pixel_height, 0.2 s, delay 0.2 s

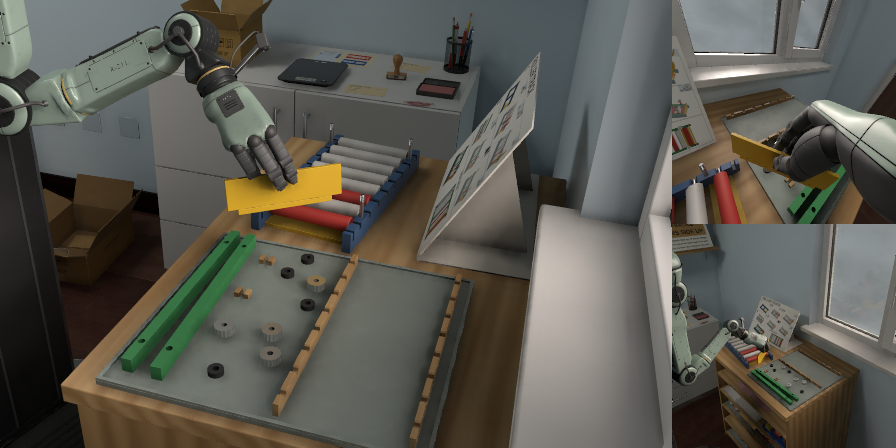R -66 516 1058, 44 90 7, 27 -6 -96, 1, tips 20 44 148, 30 64 149, 9 64 150, -13 51 67. Base. Camera 668, 2 49 87, 100 -4 0

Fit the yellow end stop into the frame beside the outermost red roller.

R290169150502532499499t502518494i498493497m499491495r500500500 B500500500
